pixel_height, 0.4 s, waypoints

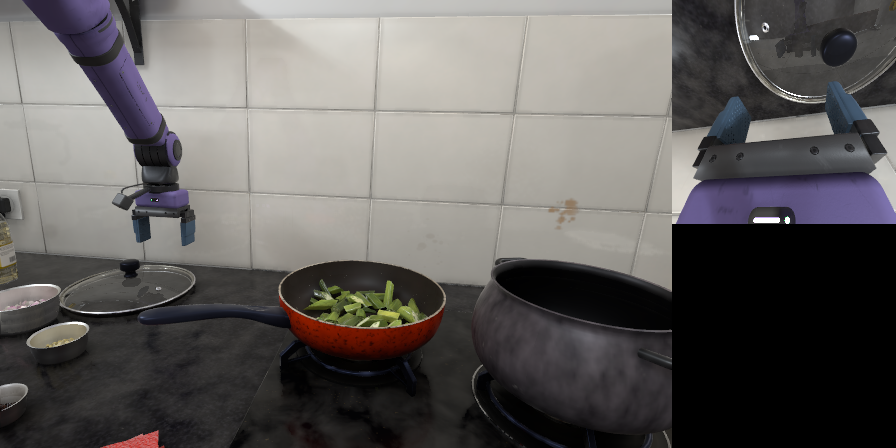R -368 225 778, 0 100 0, -99 0 13, 94. Camera 339, 1 23 97, 100 -3 0

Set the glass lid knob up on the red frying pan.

R136251081500500500500
